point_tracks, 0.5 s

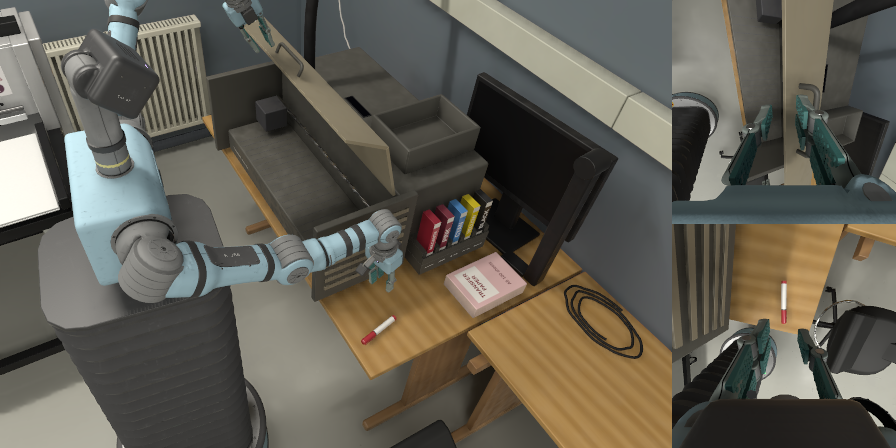R 122 146 1419, 5 61 79, 67 56 -48, 36. L -206 -503 1506, 28 45 85, 82 -58 4, 30. Camera 2112, 5 -68 -73
0: (382.8, 253.1, 1.325)
1: (374.4, 272.8, 1.433)
2: (389.7, 285.9, 1.406)
10: (241.8, 6.6, 1.404)
11: (267.8, 35.8, 1.507)
12: (252.8, 46.1, 1.505)

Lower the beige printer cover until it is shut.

0: (383.1, 253.1, 1.325)
1: (374.6, 272.8, 1.433)
2: (389.9, 285.9, 1.406)
10: (264.1, 12.8, 1.436)
11: (291.4, 39.5, 1.533)
12: (277.4, 50.6, 1.535)
